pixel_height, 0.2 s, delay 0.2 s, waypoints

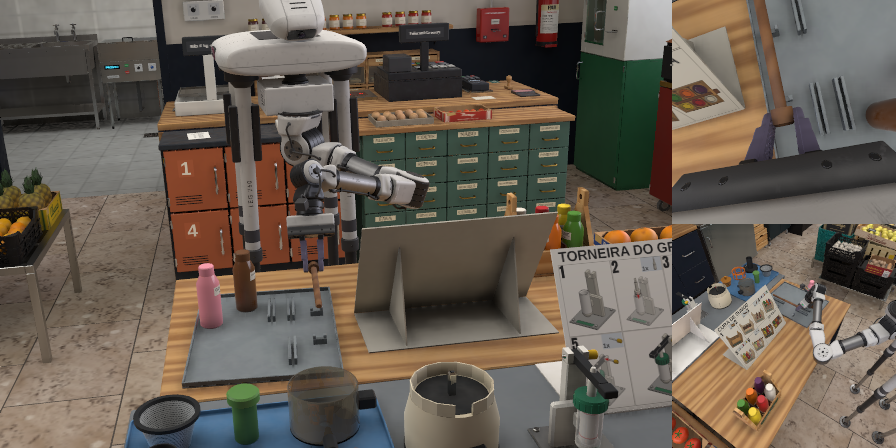R -80 666 1635, 4 86 -50, -100 0 -8, 24. Base. Camera 776, -1 33 95, 100 4 0

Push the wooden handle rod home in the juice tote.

R311242169500500500476 B500500500
